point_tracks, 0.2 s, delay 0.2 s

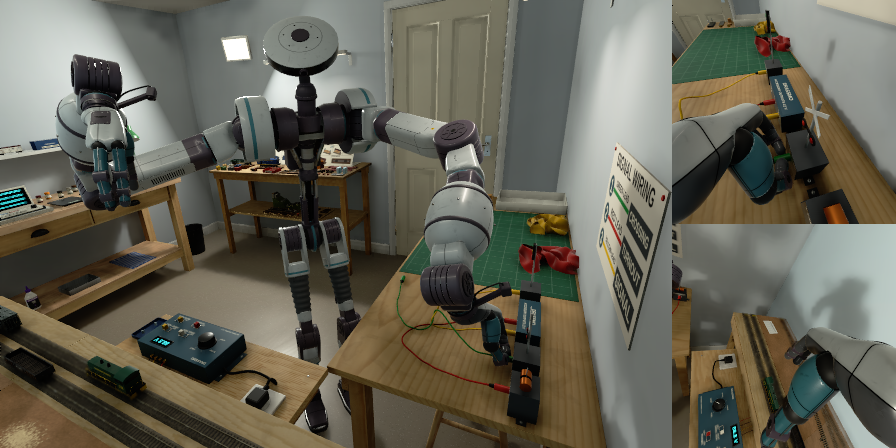R -431 -69 739, 7 93 35, 32 31 -89, 119, tips 21 -14 152, 30 130 154, 6 130 155. L 375 301 794, 38 92 -4, -45 14 -88, 0, tips 23 -45 133, 27 -72 136, 9 -56 79. Base. Camera 616, -8 -93 -35
0: (108.3, 129.8, 0.697)
1: (131.7, 182.5, 0.801)
2: (118.2, 197.8, 0.677)
3: (0.021, -0.014, 0.152)
4: (0.030, 0.130, 0.154)
5: (0.006, 0.130, 0.155)
10: (482.6, 308.6, 0.799)
11: (504.3, 361.4, 0.785)
12: (504.6, 357.1, 0.802)
13: (0.023, -0.045, 0.133)
14: (0.027, -0.072, 0.136)
15: (0.009, -0.056, 0.079)
base: (0.000, 0.000, 0.000)

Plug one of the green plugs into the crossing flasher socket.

0: (108.4, 129.9, 0.697)
1: (131.7, 182.6, 0.801)
2: (118.2, 197.9, 0.677)
10: (477.9, 296.5, 0.795)
11: (499.6, 350.3, 0.777)
12: (499.7, 344.0, 0.805)
13: (0.024, -0.036, 0.134)
14: (0.026, -0.081, 0.136)
15: (0.009, -0.056, 0.084)
